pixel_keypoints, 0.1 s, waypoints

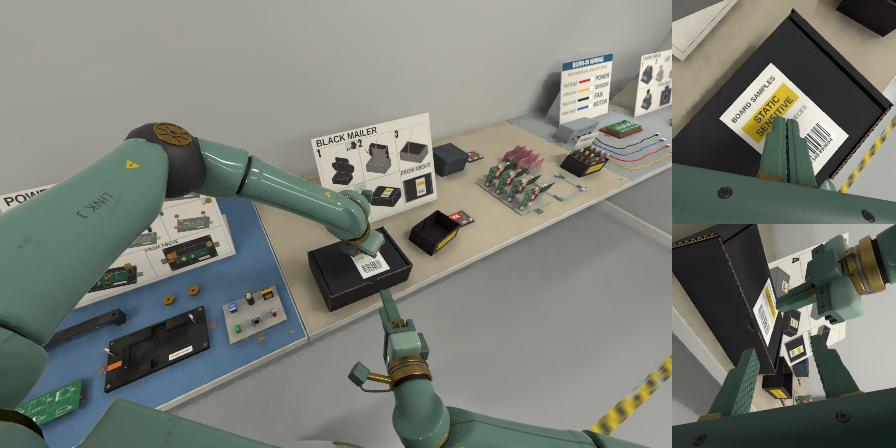R 101 166 539, -12 -59 80, -7 -80 -60, 50. L 73 65 676, 26 40 88, 80 42 -42, 0. Base. Camera 634, 0 -70 -72

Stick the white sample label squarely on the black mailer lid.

R567705500547634501548602503 L518517522532546516522538521 B500500500
